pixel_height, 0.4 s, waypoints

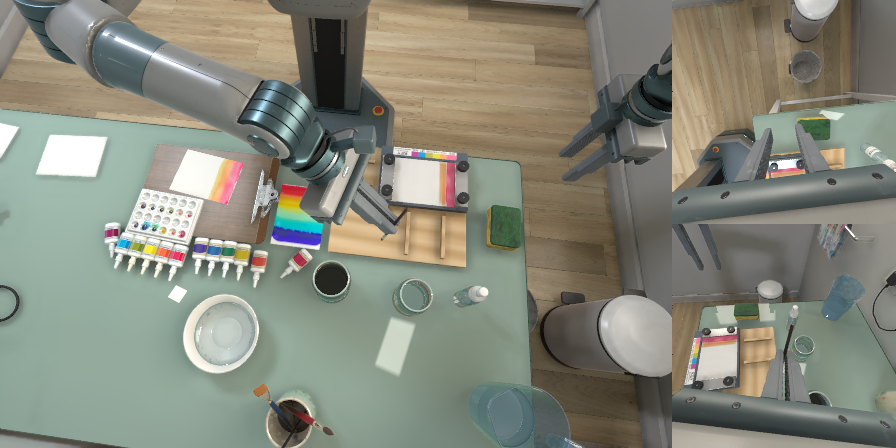R 82 545 183, 60 77 -24, -38 1 -93, 5. L 439 593 317, 0 100 0, -8 0 -100, 40. Base. Camera 770, -1 95 32, 100 1 0

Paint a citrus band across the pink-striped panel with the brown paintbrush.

R333267197500505501495 L570163178 B500500500
